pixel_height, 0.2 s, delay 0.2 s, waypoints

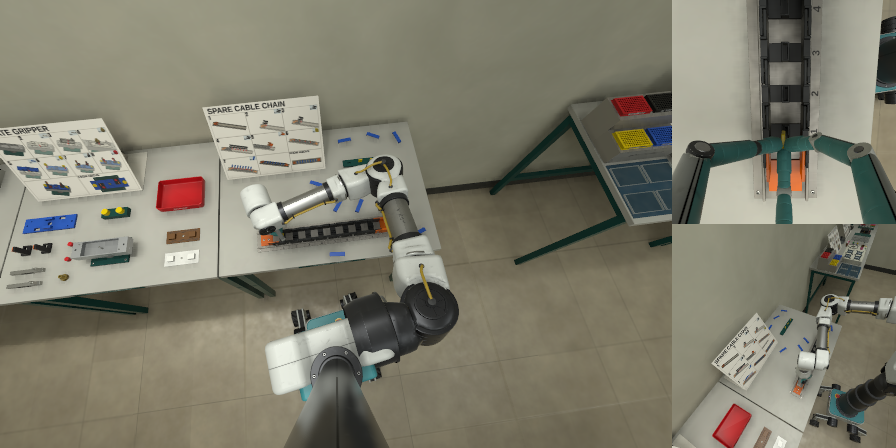R -215 1043 361, 4 100 0, -39 2 -92, 0, tips 0 -8 198, 6 3 198, -4 2 198. Base. Camera 1096, 0 93 36, 100 0 0

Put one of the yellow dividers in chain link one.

R279234044500500501499t500506498i493494497m507496497 B500500500
